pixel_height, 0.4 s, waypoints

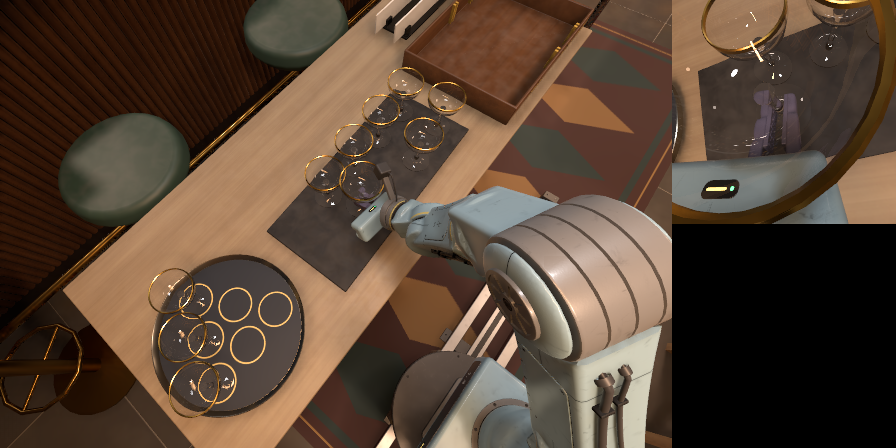R 26 642 320, -60 53 61, 72 1 70, 8. Base. Camera 731, -5 93 38, 100 5 0

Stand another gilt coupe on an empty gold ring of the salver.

R308235087500464501492
